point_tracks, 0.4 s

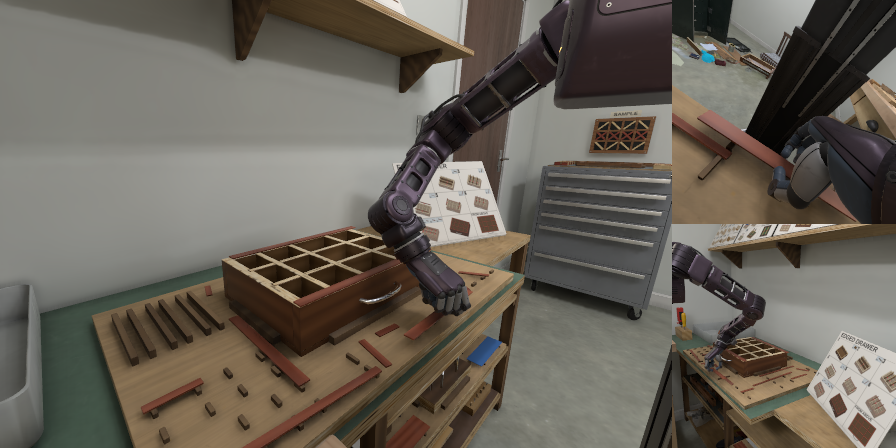R 193 158 546, 12 92 36, 69 19 -70, 7, tips 15 24 91, 15 50 92, 6 37 57, -8 34 52, -17 33 47. Base. Camera 322, 0 -97 -25
0: (443.8, 251.5, 0.502)
1: (436.2, 308.5, 0.555)
2: (450.1, 314.3, 0.537)
3: (0.015, 0.024, 0.091)
4: (0.015, 0.050, 0.092)
5: (0.006, 0.037, 0.057)
6: (-0.008, 0.034, 0.052)
7: (-0.017, 0.033, 0.047)
base: (0.000, 0.000, 0.000)

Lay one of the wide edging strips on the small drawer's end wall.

0: (445.1, 236.6, 0.497)
1: (439.0, 296.3, 0.547)
2: (449.6, 300.4, 0.533)
3: (0.015, 0.027, 0.089)
4: (0.016, 0.045, 0.089)
5: (0.006, 0.037, 0.054)
6: (-0.008, 0.034, 0.050)
7: (-0.017, 0.033, 0.045)
